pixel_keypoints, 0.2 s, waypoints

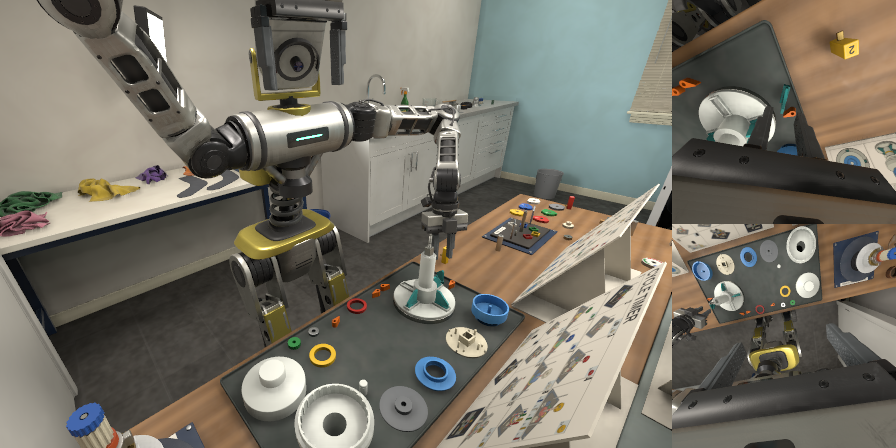R -43 -211 471, 3 90 44, -75 31 -58, 110. L 298 84 908, 5 95 31, 99 -8 9, 30. Base. Camera 578, -3 -90 -44

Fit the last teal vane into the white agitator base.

R463137500 L606489509612549508595550509 B500500500
